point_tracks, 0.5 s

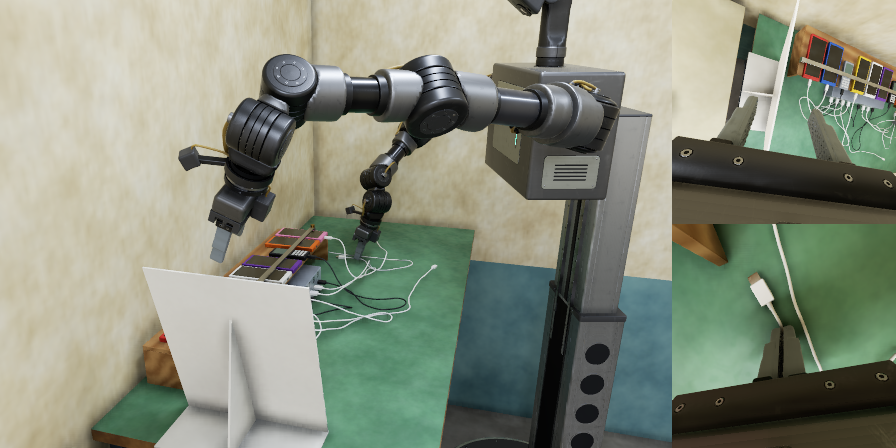R 74 106 1884, -28 86 43, 41 -30 86, 2. L -168 26 870, -33 71 63, 27 -56 78, 60. Base. Camera 732, 0 -94 -33
0: (367.7, 224.1, 1.832)
1: (355.7, 255.7, 1.875)
2: (358.1, 253.4, 1.894)
10: (244.7, 181.5, 0.795)
11: (237.4, 224.9, 0.901)
12: (215.7, 255.0, 0.839)
base: (0.000, 0.000, 0.000)

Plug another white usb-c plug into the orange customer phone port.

0: (371.5, 218.0, 1.892)
1: (359.8, 248.6, 1.936)
2: (361.9, 246.6, 1.953)
10: (244.6, 181.7, 0.795)
11: (237.3, 225.1, 0.901)
12: (215.7, 255.2, 0.839)
